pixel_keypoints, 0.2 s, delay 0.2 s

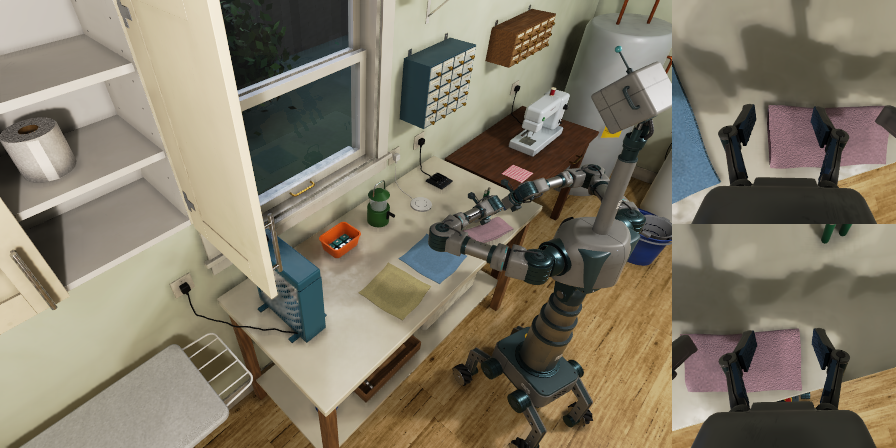R 778 -67 2059, -24 36 90, 89 -28 35, 72. L 626 -8 2005, -15 33 93, 90 -35 27, 72. Base. Camera 1421, -3 -74 -67

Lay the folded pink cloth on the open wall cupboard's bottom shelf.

R674465504652485504666477504 L643485504639494504623504504 B500500500
